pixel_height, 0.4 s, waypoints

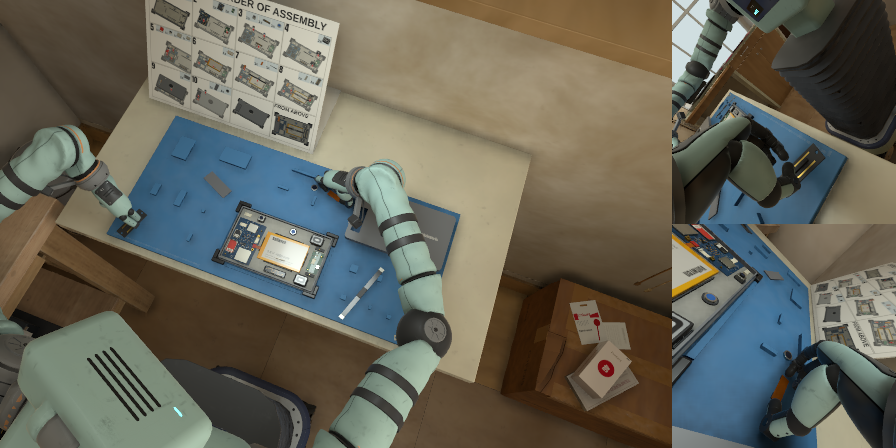R 29 990 454, 0 100 0, -78 0 62, 20, tips 14 16 91, 14 62 91, 5 36 62. L -405 967 384, 0 100 0, -80 0 61, 0, tips 15 -31 91, 16 -48 92, 5 -37 62. Base. Camera 996, 3 93 36, 100 -3 0

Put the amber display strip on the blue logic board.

R333196003500500500492t500505500i501494501m500500500 L128218028t500501500i500500500m500500500 B500500500
